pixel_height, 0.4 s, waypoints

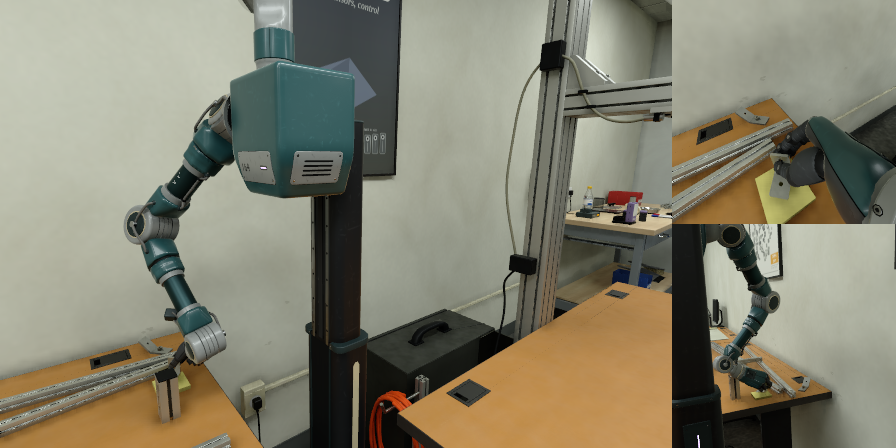R -421 538 874, -70 71 10, 13 -1 99, 0, tips 15 38 124, 24 52 126, 7 53 125, -10 40 59, -21 40 54. Camera 591, 0 18 98, 100 -1 0

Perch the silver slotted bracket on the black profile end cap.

R171336125503512499500t502512495i498494498m499494497r499501497l500502497
